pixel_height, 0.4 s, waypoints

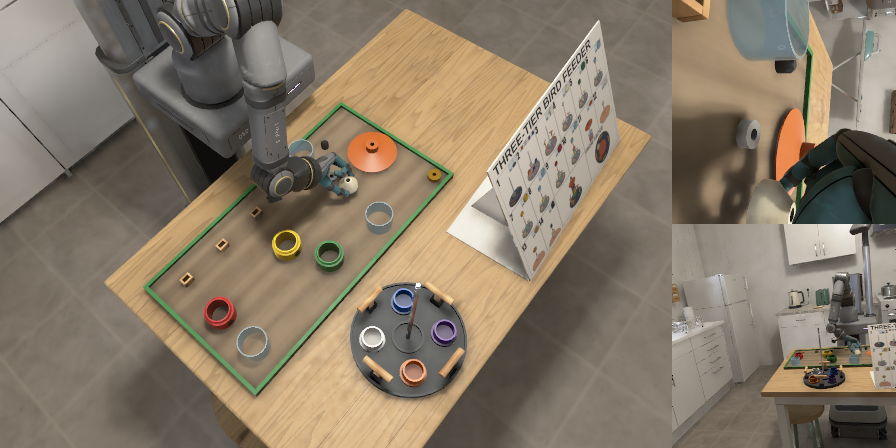R -38 960 610, 62 77 -15, 23 0 97, 21, tips 13 16 104, 13 62 105, 5 37 58. Base. Camera 1001, -6 88 47, 100 7 0

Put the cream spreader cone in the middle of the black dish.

R364190121500539500485t501508499i501492499m500500496 B500500500
